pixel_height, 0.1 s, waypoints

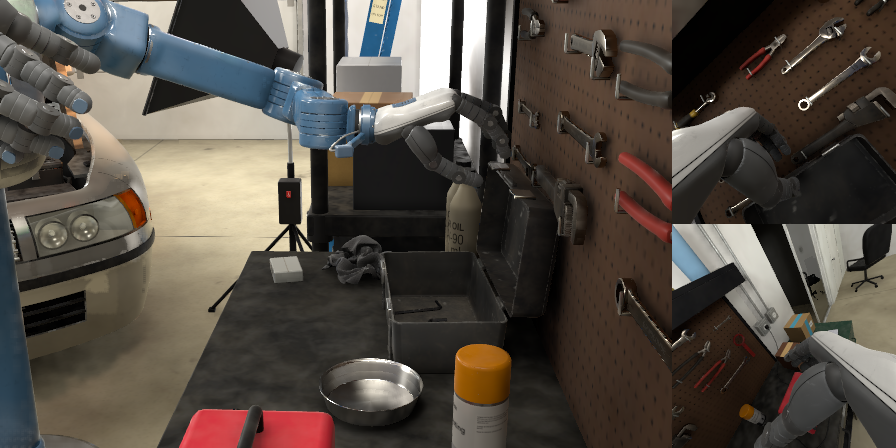R -251 92 742, 83 51 25, 20 15 -97, 136, tips 21 -16 175, 30 148 177, 6 149 178, -18 150 173, -40 147 146. L 243 289 1221, 76 64 -2, -64 76 3, 43, tips 21 -34 177, 30 -99 178, 5 -98 178, -18 -99 173, -39 -102 155. Camera 596, 0 31 95, 100 1 0

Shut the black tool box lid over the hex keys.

R075080505500500500500 L503174285500501500499t500500500i500501500m500500500r500500500l500500500
